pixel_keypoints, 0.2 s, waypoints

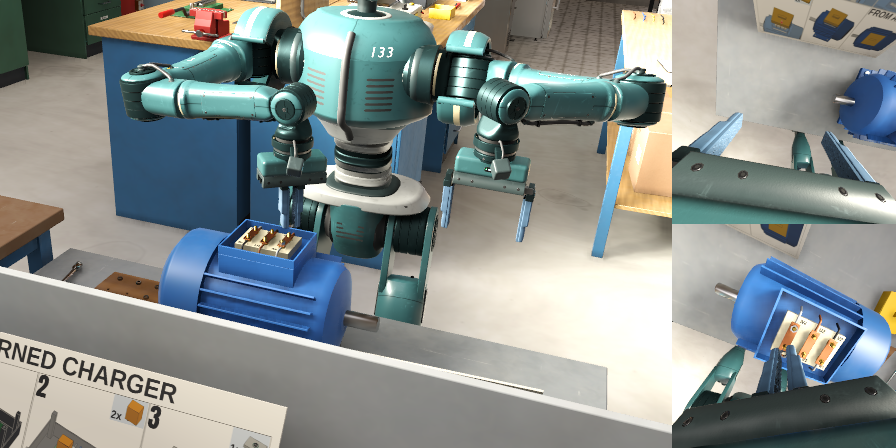R -80 -8 1321, -5 90 44, -94 10 -32, 9. L 238 3 1226, -6 90 44, -95 -19 26, 110. Base. Camera 850, 5 -90 -44

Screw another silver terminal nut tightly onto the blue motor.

R455401502459496501448497503 L656398500 B500500500
